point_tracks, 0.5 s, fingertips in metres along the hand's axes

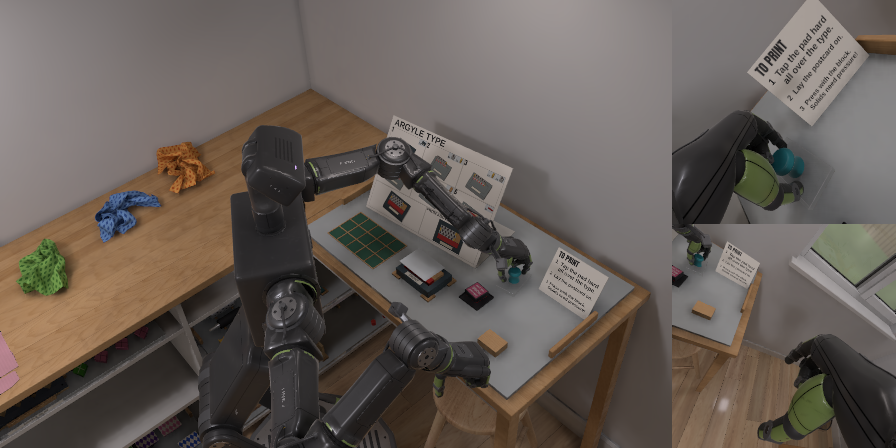R 241 299 1300, 11 73 67, 92 -34 22, 57, tips 15 -2 124, 15 96 126, 7 43 74, -10 40 66, -22 39 60. L 479 135 1839, 15 71 69, -94 33 -13, 28, tips 15 -17 125, 15 -76 126, 6 -44 74, -10 -40 66, -22 -39 59. Base. Camera 1438, -11 -73 -67
0: (462.7, 341.2, 1.220)
1: (443.8, 388.0, 1.292)
2: (479.0, 372.4, 1.309)
3 thumb: (0.015, -0.002, 0.124)
4 index: (0.015, 0.096, 0.126)
5 middle: (0.007, 0.043, 0.074)
6 ring: (-0.010, 0.040, 0.066)
7 little: (-0.022, 0.039, 0.060)
10: (514.4, 242.4, 1.756)
11: (505.0, 276.1, 1.835)
12: (521.1, 270.1, 1.842)
13 thumb: (0.015, -0.017, 0.125)
14 index: (0.015, -0.076, 0.126)
15 middle: (0.006, -0.044, 0.074)
16 ring: (-0.010, -0.040, 0.066)
17 little: (-0.022, -0.039, 0.059)
base: (0.000, 0.000, 0.000)

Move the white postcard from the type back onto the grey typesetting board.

0: (452.7, 303.9, 1.302)
1: (436.3, 350.4, 1.374)
2: (468.8, 334.6, 1.393)
3 thumb: (0.015, -0.003, 0.124)
7 little: (-0.021, 0.038, 0.059)
10: (499.2, 212.7, 1.732)
11: (489.9, 248.0, 1.812)
12: (506.6, 243.0, 1.816)
13 thumb: (0.016, -0.017, 0.125)
14 index: (0.015, -0.077, 0.126)
17 little: (-0.021, -0.039, 0.059)
